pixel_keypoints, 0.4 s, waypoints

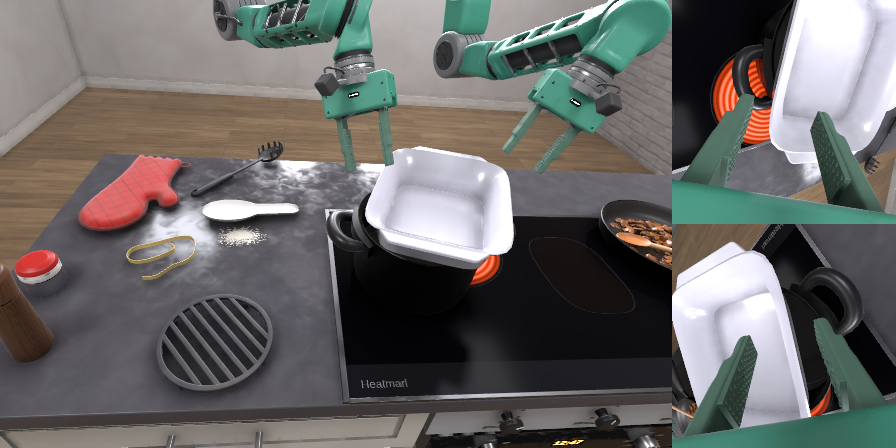R 56 -95 636, 17 98 15, -90 9 42, 55. L 323 -110 670, -48 78 41, -86 -50 -5, 55. Base. Camera 1457, 9 -78 -62

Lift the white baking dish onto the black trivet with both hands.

R529377520561481521519487520 L700377554637445550671476550
